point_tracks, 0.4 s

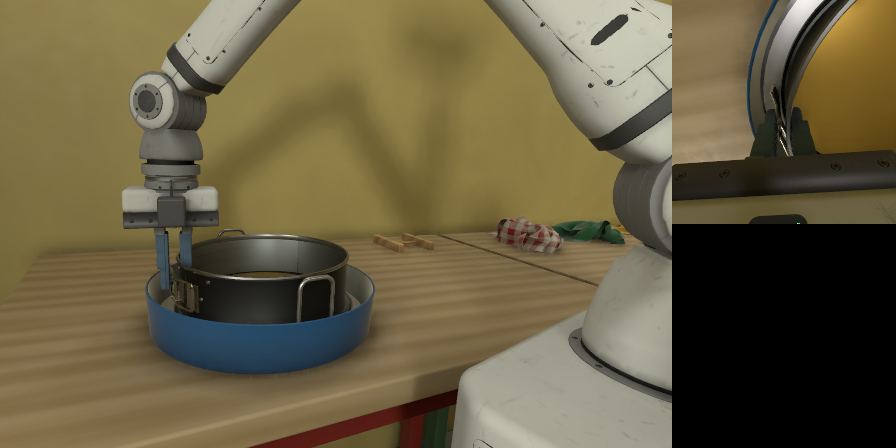R -214 72 545, -3 98 18, 94 -3 34, 13. Camera 249, 6 -98 -18
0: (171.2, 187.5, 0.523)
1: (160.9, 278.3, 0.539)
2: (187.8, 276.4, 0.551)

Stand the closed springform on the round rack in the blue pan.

0: (170.7, 187.7, 0.523)
1: (156.4, 279.0, 0.537)
2: (193.7, 276.0, 0.553)
